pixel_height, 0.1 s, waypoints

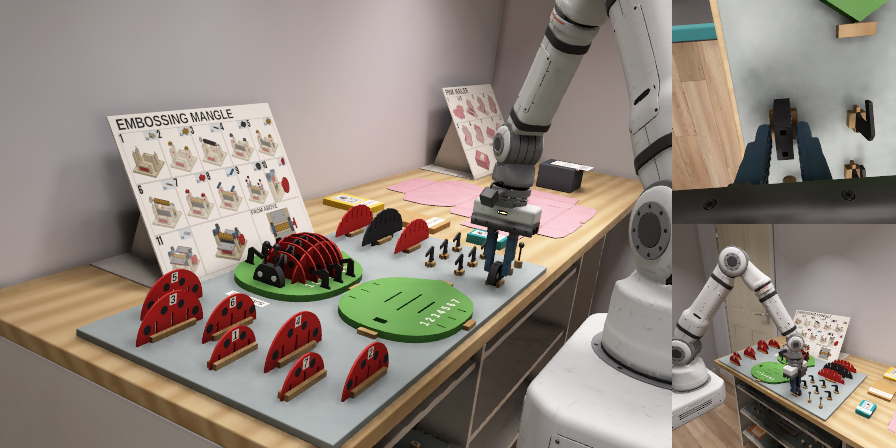R 333 412 1222, 0 100 0, -85 0 53, 21. Base. Camera 459, 3 28 96, 100 -10 0

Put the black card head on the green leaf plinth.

R497267044501499500479 B499500501
